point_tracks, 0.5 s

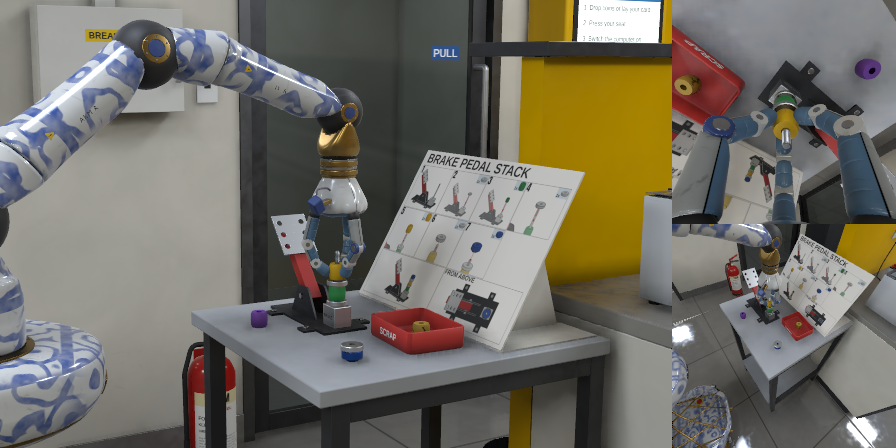R 4 70 1576, 0 98 18, -61 -14 78, 21, tips 0 -17 146, 17 10 145, -16 9 146. Camera 1271, 0 -99 -16
0: (337.7, 193.1, 1.555)
1: (345.2, 268.8, 1.560)
2: (329.7, 264.3, 1.592)
3: (0.000, -0.017, 0.146)
4: (0.017, 0.010, 0.145)
5: (-0.016, 0.009, 0.146)

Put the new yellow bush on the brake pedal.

0: (337.5, 194.5, 1.556)
1: (347.0, 270.8, 1.557)
2: (327.8, 265.2, 1.596)
3: (0.000, -0.023, 0.146)
4: (0.022, 0.013, 0.146)
5: (-0.021, 0.012, 0.146)
